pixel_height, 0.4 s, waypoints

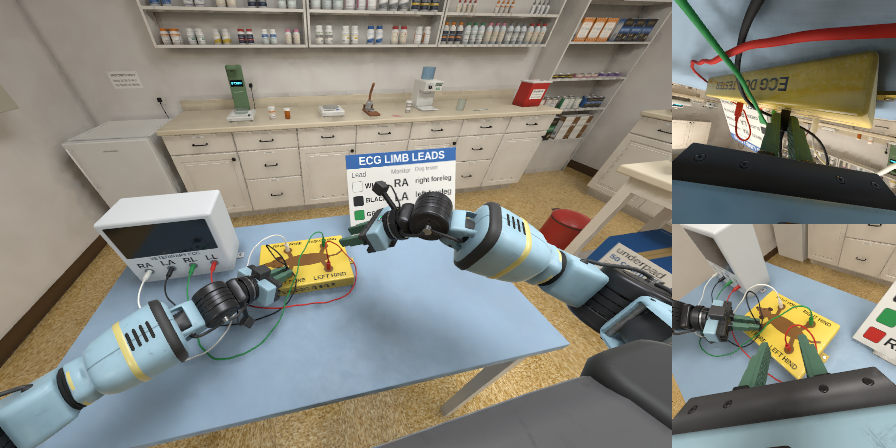R 33 378 418, -70 60 39, 49 0 87, 40. L -145 513 413, 50 44 75, -83 0 56, 12. Base. Camera 573, 0 63 78, 100 0 0

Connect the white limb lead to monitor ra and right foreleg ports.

R348235195 L285271060497500502489 B500500500
